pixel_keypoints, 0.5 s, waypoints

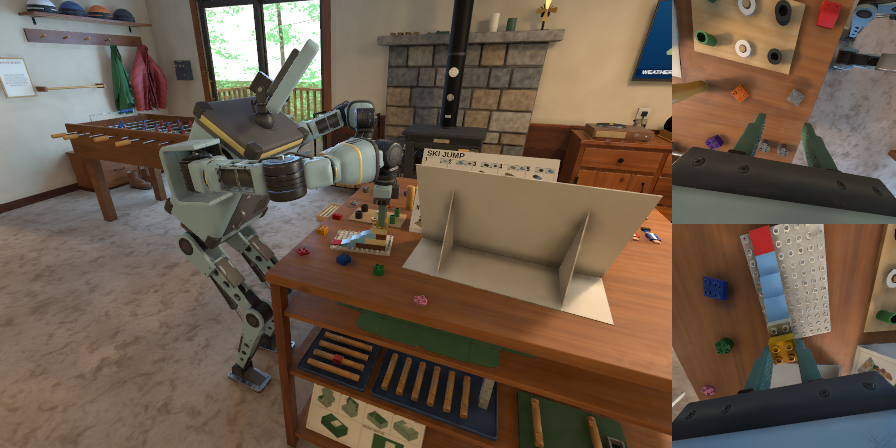R 143 -12 1035, 2 90 43, 24 -43 87, 30. L 110 -216 1369, 1 90 43, -92 -16 35, 50. Base. Camera 540, 0 -90 -43

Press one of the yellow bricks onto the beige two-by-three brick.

R547443506544501519545497493 L527375500 B500500500
